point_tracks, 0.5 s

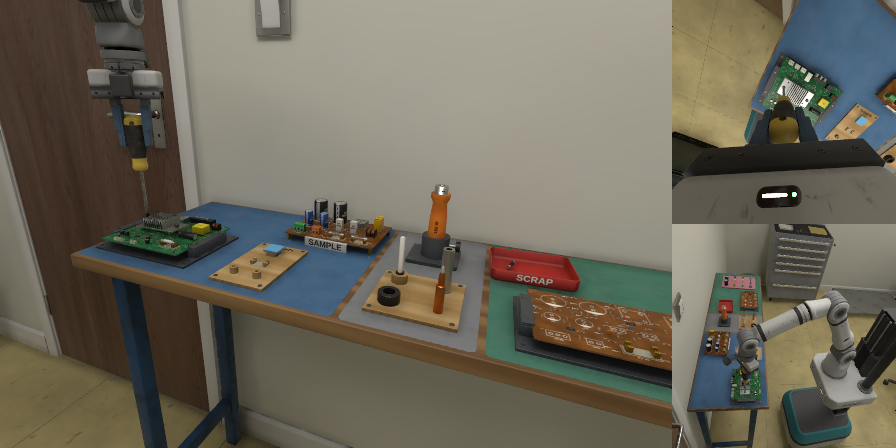R -375 -158 715, -2 94 33, 98 -5 20, 32. Base. Camera 294, 2 -94 -33
0: (124.8, 69.8, 0.675)
1: (120.3, 138.7, 0.710)
2: (150.1, 138.5, 0.720)
base: (0.000, 0.000, 0.000)

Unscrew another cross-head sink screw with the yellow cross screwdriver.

0: (123.4, 71.1, 0.675)
1: (126.5, 141.2, 0.696)
2: (142.1, 138.5, 0.734)
